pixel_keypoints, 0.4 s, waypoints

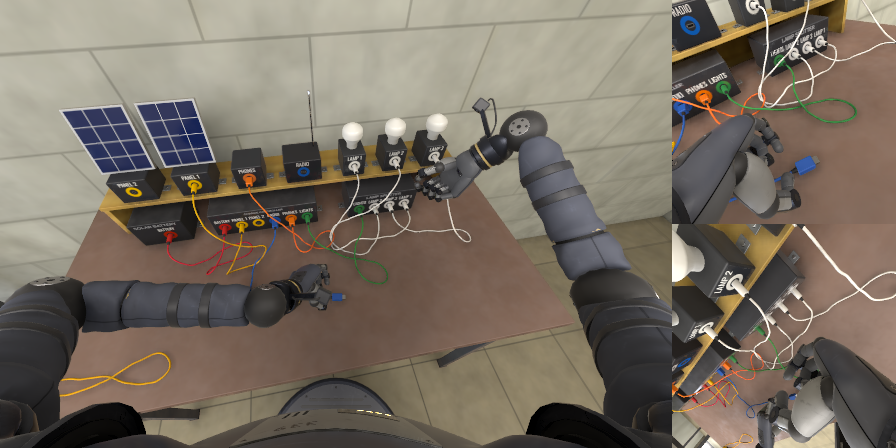R 181 -93 604, -95 29 10, 20 35 91, 7, tips 18 31 106, 18 63 108, 6 44 74, -10 41 66, -21 39 59. L -22 172 654, 42 58 70, -8 79 -61, 16, tips 17 -25 107, 17 -68 108, 7 -43 74, -10 -40 66, -21 -39 60. Base. Head 0 53. Camera 655, 0 -61 -80

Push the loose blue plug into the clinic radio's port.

R627415500576434494576444505t500500500i500500501m500500500r500500500l501500500 L468571506491614503492589509t500500500i500500500m500500499r500500500l500500500 B500500500
